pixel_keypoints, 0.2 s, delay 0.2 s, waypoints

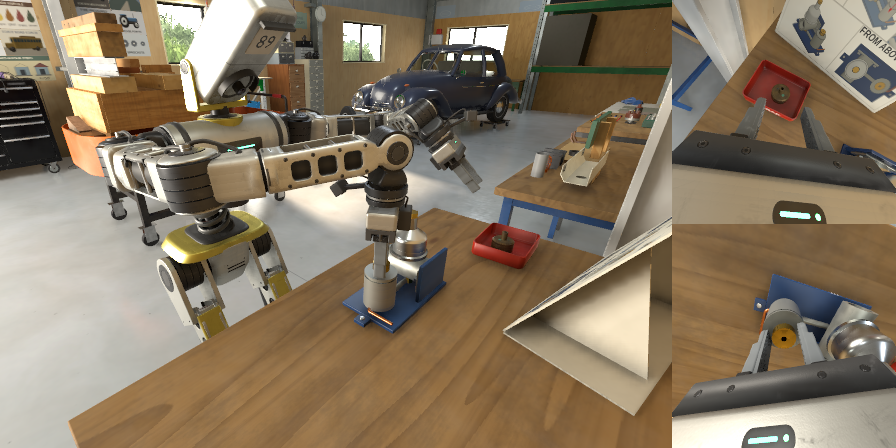R 82 71 622, 0 90 43, 23 -42 88, 37. L 333 -98 827, 64 77 3, -43 39 -82, 50. Base. Camera 1317, 0 -90 -43

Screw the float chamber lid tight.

R548466500544562527545554475 L607380499635445500638431500 B500500500
